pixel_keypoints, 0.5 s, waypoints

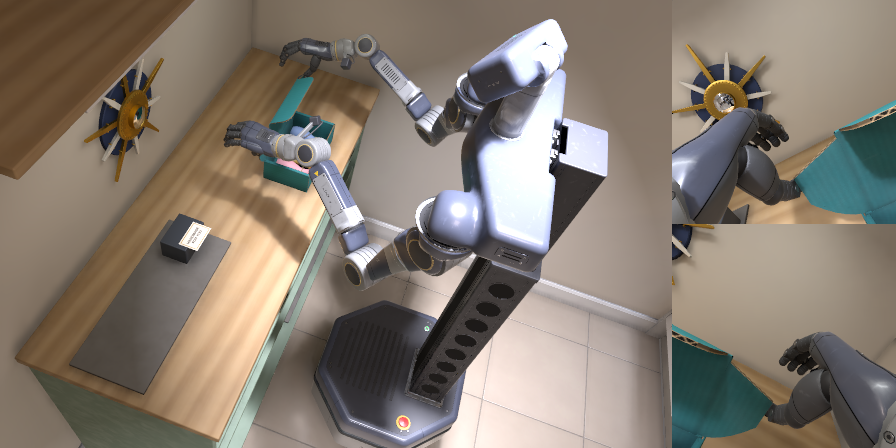R -131 -464 1688, -65 50 57, -74 -58 -34, 54, tips 15 12 125, 21 81 126, 4 81 126, -12 82 122, -28 84 109. L -239 -211 1475, -52 19 83, 73 60 32, 54, tips 15 -13 124, 21 -81 125, 4 -82 125, -12 -82 122, -27 -84 109. Base. Camera 1234, 14 -60 -78

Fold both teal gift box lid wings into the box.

R489237494471289493454267495t502501500i500500500m500500500r500500500l500500500 L441357505430391504412367506t501501501i500500500m500500500r500500500l500500500 B500500500
